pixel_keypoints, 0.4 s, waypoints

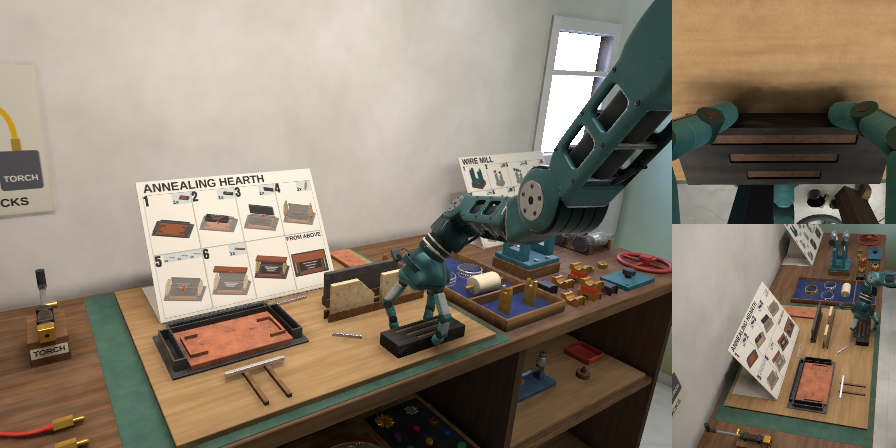R 167 202 977, -3 95 30, 100 3 3, 81, tips 0 -49 153, 42 24 153, -42 24 153. Base. Camera 1320, 3 -95 -30

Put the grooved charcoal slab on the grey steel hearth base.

R587567499561649500603650499t500508498i488493497m512493497
